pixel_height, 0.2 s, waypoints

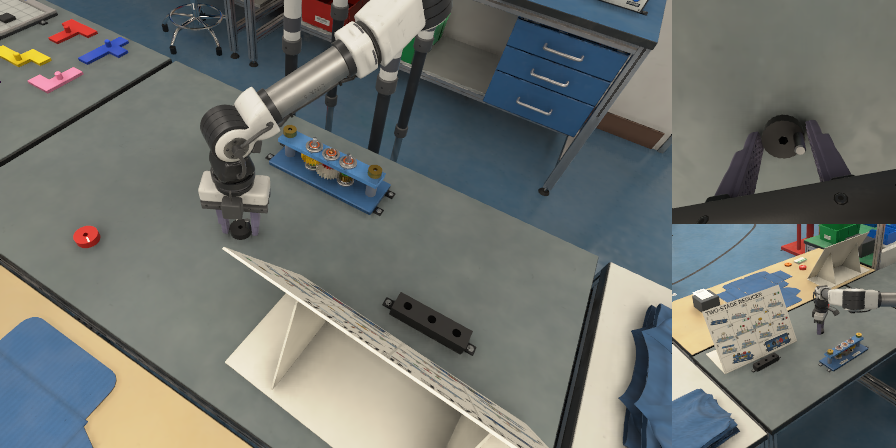R -123 647 485, -1 100 0, 100 1 -2, 44. Base. Camera 662, 7 79 61, 100 -9 0

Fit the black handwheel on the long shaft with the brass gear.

R239226015500500500456 B500500500
